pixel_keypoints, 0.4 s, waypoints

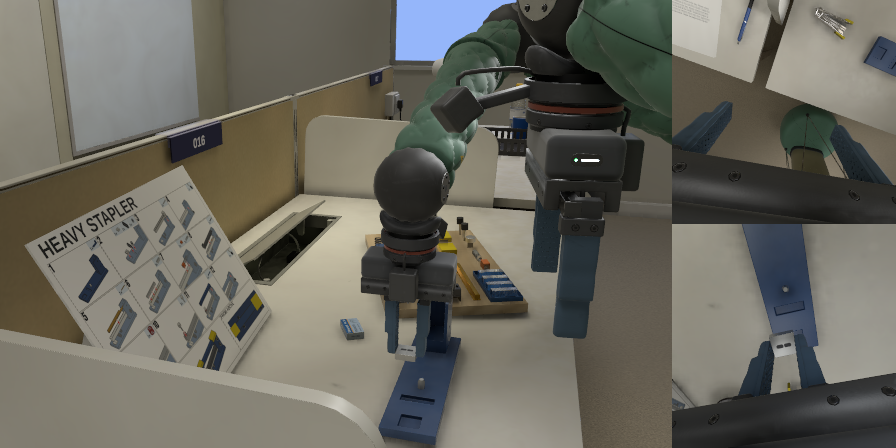R 90 152 830, 1 95 31, 96 8 -27, 25. L 166 46 490, 1 95 30, 16 -29 94, 110. Camera 500, 0 -95 -30

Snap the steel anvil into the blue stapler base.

R574611472557740472585747474 L734350502706544502732644502
